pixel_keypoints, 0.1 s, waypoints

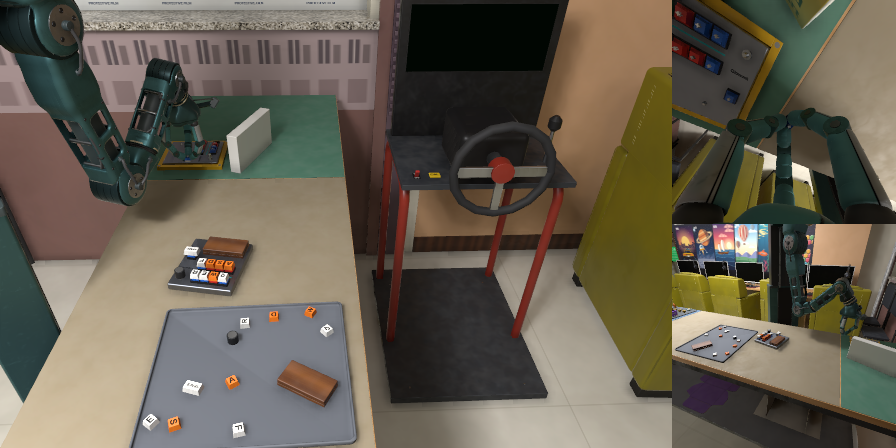R -387 -185 1313, 0 82 58, 5 58 -81, 5, tips 0 -5 151, 12 7 151, -12 7 151. Base. Camera 1495, 1 -81 -58

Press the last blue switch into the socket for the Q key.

R350313544358373540357378545t500500500i496498498m503498498 B501500500
